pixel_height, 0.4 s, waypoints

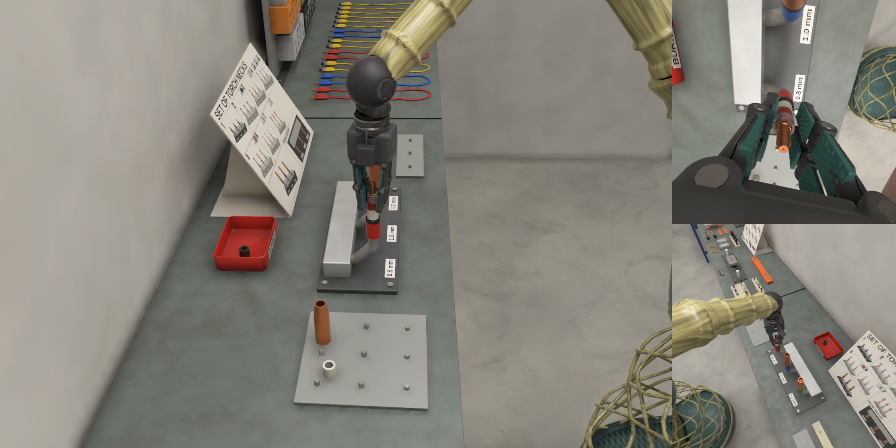R 38 693 1068, 0 100 0, 95 0 -30, 23. Base. Camera 879, -3 58 82, 100 5 0

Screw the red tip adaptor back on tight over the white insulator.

R371196186501414500506 B500500500
